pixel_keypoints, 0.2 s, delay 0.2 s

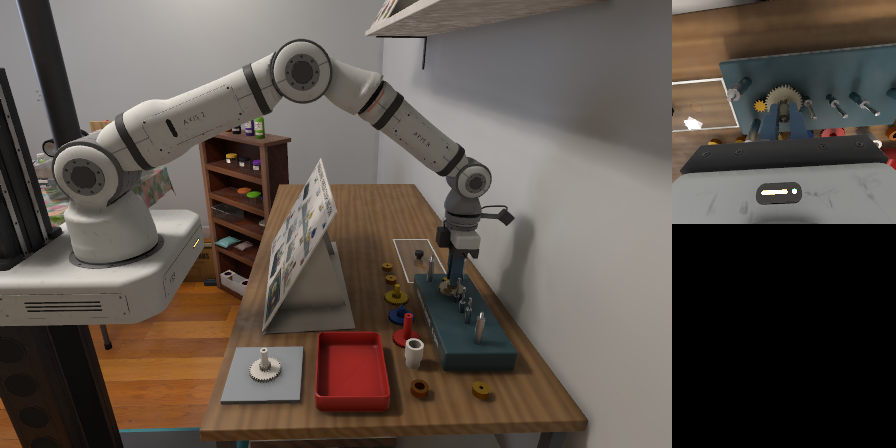R 256 115 857, -1 92 39, 2 39 -92, 13. Base. Camera 1324, 1 -92 -39

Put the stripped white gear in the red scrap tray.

R623499497614570491617578504 B500500500
